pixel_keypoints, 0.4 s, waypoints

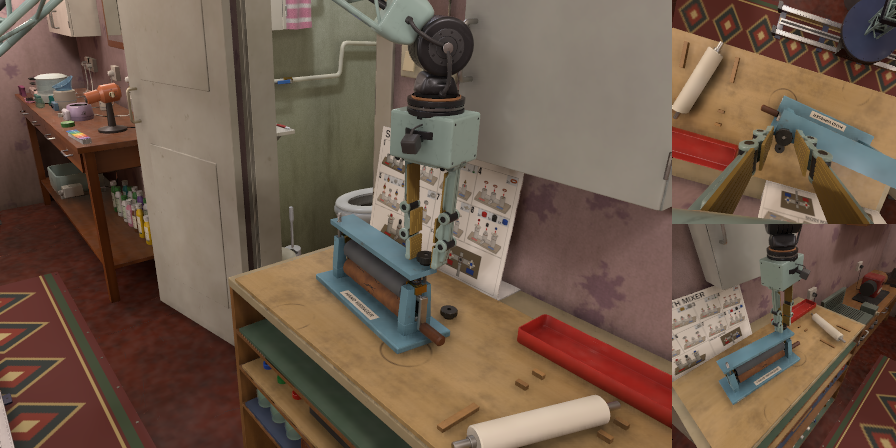R 158 43 953, 1 92 38, -71 -27 66, 42. Base. Camera 591, 0 -92 -38

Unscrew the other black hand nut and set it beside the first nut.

R593438500593538513585533487
